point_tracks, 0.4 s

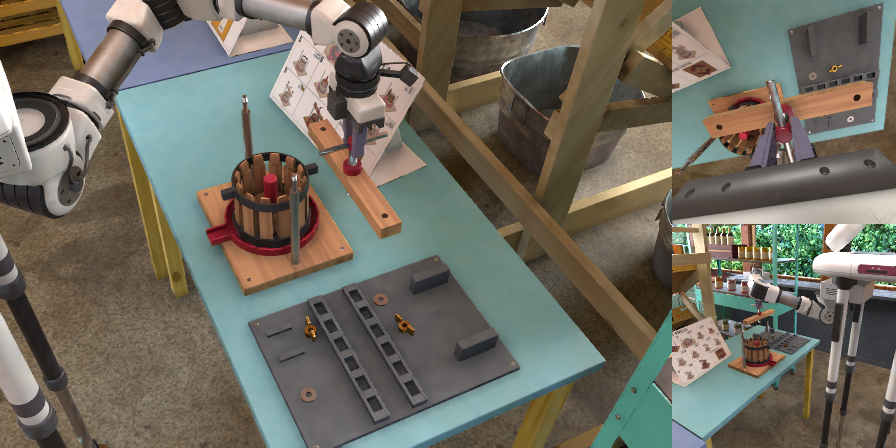R 30 -133 1263, -2 68 73, 43 67 -61, 20. Base. Camera 1135, 3 -69 -73
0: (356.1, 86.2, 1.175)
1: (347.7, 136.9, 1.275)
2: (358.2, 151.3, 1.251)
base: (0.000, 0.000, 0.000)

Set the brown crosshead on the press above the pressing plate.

0: (304.7, 46.7, 1.185)
1: (302.5, 103.6, 1.278)
2: (307.2, 110.3, 1.266)
